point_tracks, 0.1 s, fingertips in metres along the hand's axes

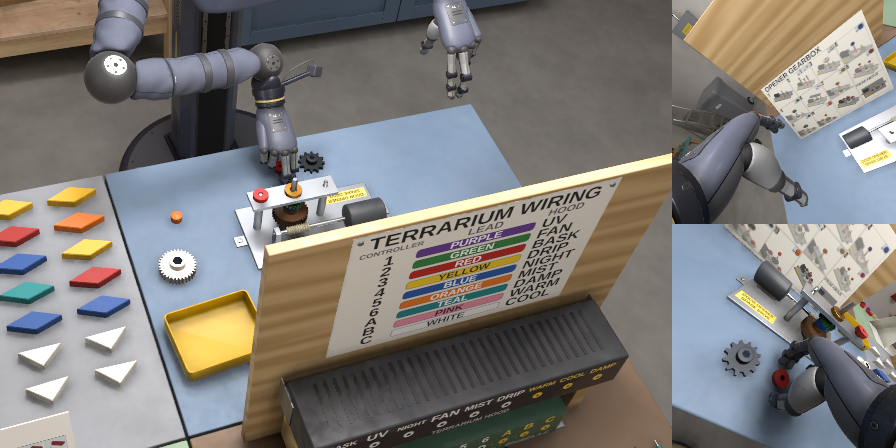R -113 -119 2081, -13 62 77, 36 76 -54, 44, tips 15 18 124, 24 77 125, 6 77 125, -10 41 62, -21 39 57. L 189 -280 1849, -13 62 78, -43 -74 52, 96, tips 15 12 123, 23 -106 124, 6 -106 125, -10 -41 67, -21 -39 60. Camera 1571, 13 -62 -78
0: (285.2, 124.2, 1.988)
1: (274.6, 153.5, 2.099)
2: (284.8, 176.3, 2.064)
3 thumb: (0.015, 0.018, 0.124)
4 index: (0.024, 0.077, 0.125)
5 middle: (0.006, 0.077, 0.125)
6 ring: (-0.010, 0.041, 0.062)
7 little: (-0.021, 0.039, 0.057)
10: (453.3, 18.5, 1.756)
11: (423.7, 48.6, 1.879)
12: (454.3, 90.9, 1.819)
13 thumb: (0.015, 0.012, 0.123)
14 index: (0.023, -0.106, 0.124)
15 middle: (0.006, -0.106, 0.125)
16 ring: (-0.010, -0.041, 0.067)
17 little: (-0.021, -0.039, 0.060)

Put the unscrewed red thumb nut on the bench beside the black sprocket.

0: (285.9, 116.0, 1.969)
1: (275.1, 145.8, 2.080)
2: (285.3, 169.2, 2.045)
3 thumb: (0.015, 0.016, 0.125)
4 index: (0.024, 0.075, 0.126)
5 middle: (0.006, 0.075, 0.126)
6 ring: (-0.010, 0.041, 0.064)
7 little: (-0.021, 0.039, 0.059)
10: (453.3, 18.4, 1.756)
11: (423.7, 48.5, 1.879)
12: (454.3, 90.8, 1.819)
15 middle: (0.005, -0.106, 0.125)
17 little: (-0.021, -0.039, 0.059)
